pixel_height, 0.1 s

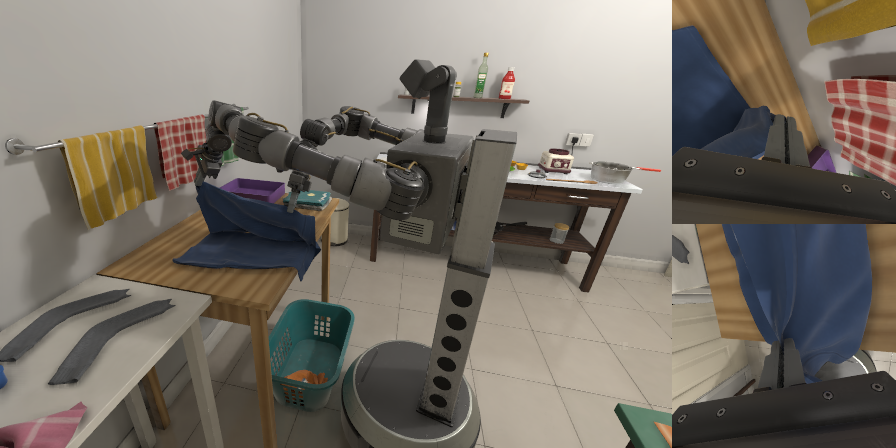R -150 448 1079, -25 89 -38, 7 41 91, 3. L -477 361 1108, -54 80 26, -45 -53 72, 2. Base. Camera 714, 1 42 91, 100 -2 0

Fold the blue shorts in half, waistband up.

R288213257503496501502 L192189333503491496498 B500500500
